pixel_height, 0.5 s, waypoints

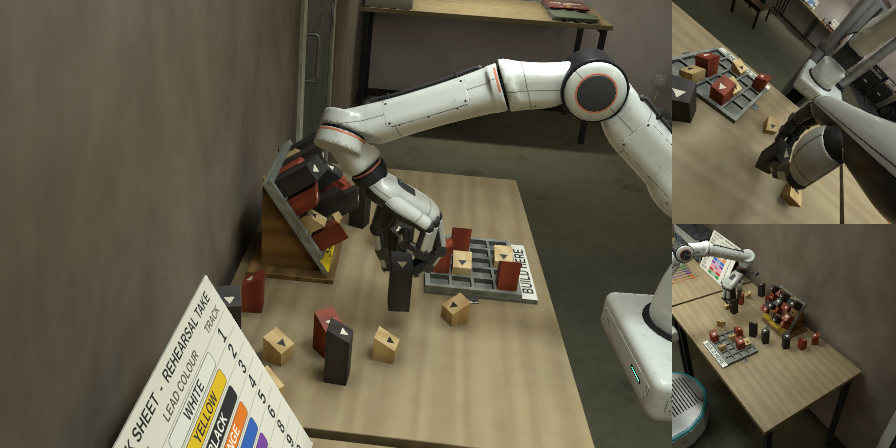R 168 680 1245, -1 100 0, 100 1 -2, 34, tips 20 36 176, 33 90 178, 9 91 177, -14 57 88, -30 57 78. Base. Camera 814, 3 44 90, 100 -6 0

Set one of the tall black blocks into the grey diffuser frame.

R432220184500505500486t504536488i497480493m499484493r500502494l499502495 B500500500
